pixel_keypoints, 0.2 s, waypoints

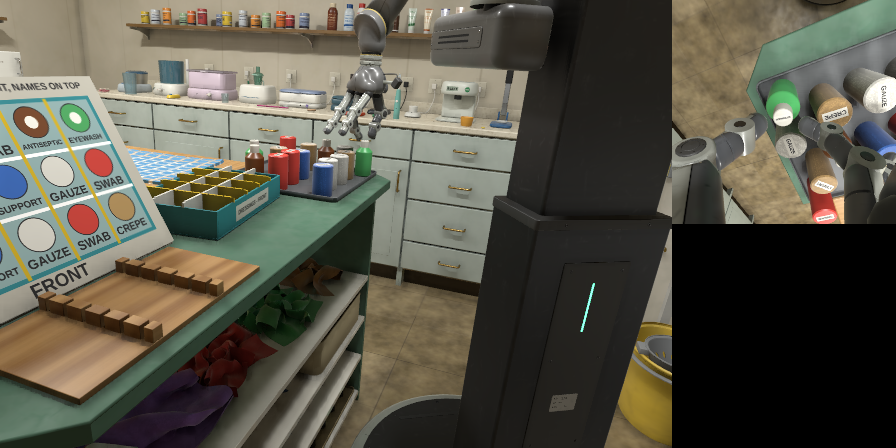R 82 -258 1318, -6 94 32, -70 19 -69, 32, tips 0 -30 176, 30 125 156, 0 26 178, -30 120 161. Base. Camera 1109, 5 -94 -33

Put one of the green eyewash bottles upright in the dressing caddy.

R532304504533368502523370506t500501500i500500500m500501500r500505496 B500500500
